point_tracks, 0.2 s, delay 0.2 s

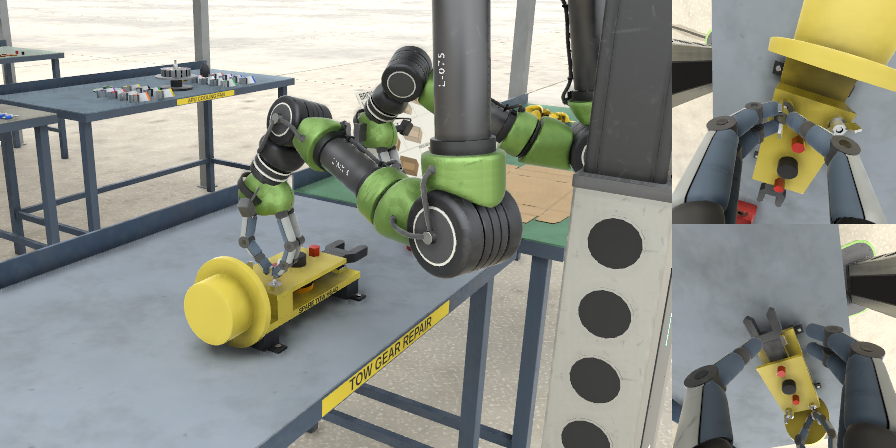R 68 -59 1367, -2 95 32, 66 25 -70, 48, tips 0 -33 145, 12 32 147, -12 32 146. L -99 65 1176, 9 96 26, -92 -3 40, 5, tips 0 11 144, 12 -12 146, -12 -11 146. Base. Camera 565, 2 -95 -32
0: (374.3, 127.0, 1.329)
1: (359.4, 187.3, 1.391)
2: (385.0, 195.3, 1.343)
3: (0.000, -0.033, 0.145)
4: (0.012, 0.032, 0.147)
5: (-0.012, 0.032, 0.146)
10: (264.2, 190.6, 1.144)
11: (265.5, 263.7, 1.181)
12: (279.7, 264.5, 1.171)
13: (0.000, 0.011, 0.144)
14: (0.012, -0.012, 0.146)
15: (-0.012, -0.011, 0.146)
base: (0.000, 0.000, 0.000)

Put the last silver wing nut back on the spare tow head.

0: (374.2, 127.0, 1.329)
1: (359.2, 187.3, 1.392)
2: (384.9, 195.4, 1.344)
4: (0.012, 0.032, 0.146)
5: (-0.012, 0.031, 0.146)
10: (263.8, 194.5, 1.148)
11: (267.0, 267.6, 1.183)
12: (278.1, 268.1, 1.175)
13: (0.000, 0.002, 0.141)
14: (0.012, -0.004, 0.143)
15: (-0.012, -0.004, 0.143)
